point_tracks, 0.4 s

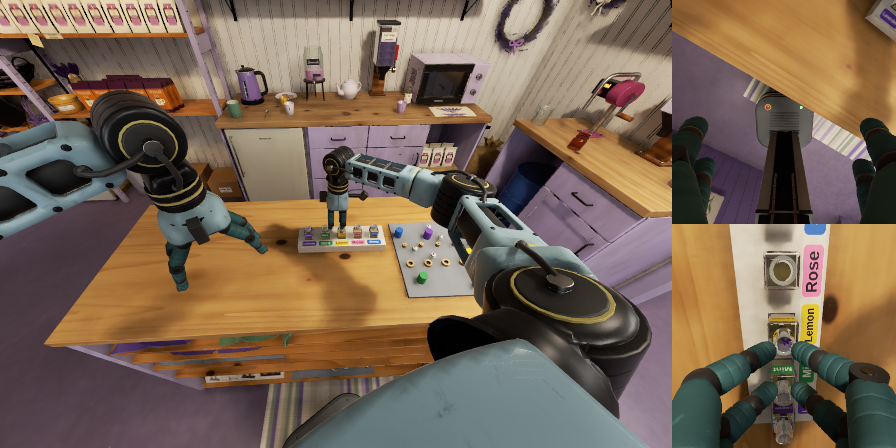R 0 -4 740, -4 72 69, 4 69 -72, 11, tips 19 -13 131, 19 13 131, -19 13 132, -19 -13 132. L -199 58 389, 0 68 73, 84 -39 37, 112, tips 19 66 131, 19 -66 131, -19 -66 131, -19 66 131. Head -33 47. Camera 637, 0 -68 -73
0: (336.6, 192.2, 0.657)
1: (334.9, 218.7, 0.751)
2: (335.2, 225.1, 0.729)
3: (0.019, -0.013, 0.131)
4: (0.019, 0.013, 0.131)
5: (-0.019, 0.013, 0.132)
6: (-0.019, -0.013, 0.132)
10: (187.4, 205.1, 0.302)
11: (257.0, 240.2, 0.414)
12: (178.6, 274.5, 0.365)
13: (0.019, 0.066, 0.131)
14: (0.019, -0.066, 0.131)
15: (-0.019, -0.066, 0.131)
16: (-0.019, 0.066, 0.131)
head: (-0.575, 0.821)

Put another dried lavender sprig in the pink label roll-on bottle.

0: (346.9, 187.8, 0.642)
1: (344.1, 214.0, 0.741)
2: (345.0, 223.0, 0.711)
3: (0.019, -0.019, 0.131)
4: (0.019, 0.019, 0.131)
5: (-0.019, 0.019, 0.131)
6: (-0.019, -0.019, 0.131)
10: (187.4, 205.1, 0.302)
11: (256.9, 240.2, 0.414)
12: (178.6, 274.5, 0.365)
